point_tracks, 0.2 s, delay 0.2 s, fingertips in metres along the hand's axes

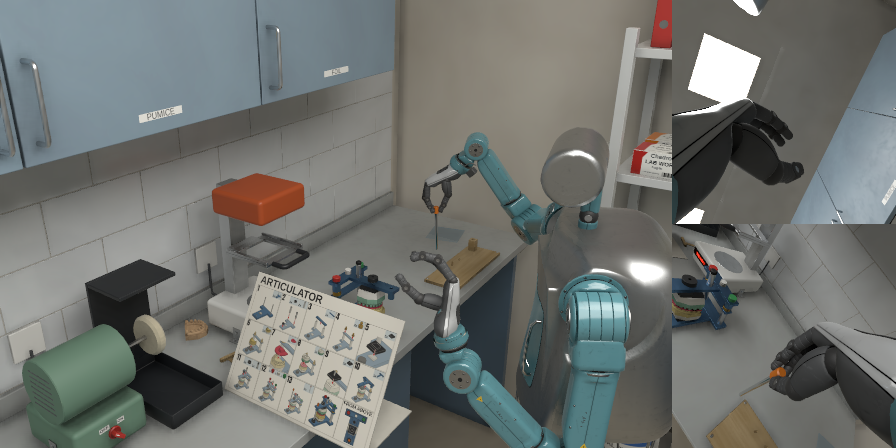R 302 -48 1973, 2 92 39, -95 -10 30, 6, tips 15 36 124, 25 57 126, 6 57 125. L 139 84 1241, -82 -57 3, -52 78 35, 36, tips 15 -21 124, 24 -72 126, 6 -72 125. Base. Camera 1896, -2 -92 -38
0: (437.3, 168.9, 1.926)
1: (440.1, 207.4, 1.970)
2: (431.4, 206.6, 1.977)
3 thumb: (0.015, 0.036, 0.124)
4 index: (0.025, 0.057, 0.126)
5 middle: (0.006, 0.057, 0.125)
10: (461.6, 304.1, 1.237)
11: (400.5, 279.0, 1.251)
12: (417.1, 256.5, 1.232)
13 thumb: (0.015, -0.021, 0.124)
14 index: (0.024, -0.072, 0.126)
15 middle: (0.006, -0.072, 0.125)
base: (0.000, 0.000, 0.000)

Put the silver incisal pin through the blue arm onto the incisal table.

0: (423.0, 172.2, 1.847)
1: (425.1, 212.0, 1.892)
2: (418.1, 212.1, 1.893)
3 thumb: (0.018, 0.051, 0.119)
4 index: (0.022, 0.046, 0.122)
5 middle: (0.006, 0.050, 0.122)
10: (461.7, 304.0, 1.237)
11: (400.5, 278.9, 1.251)
12: (417.2, 256.4, 1.231)
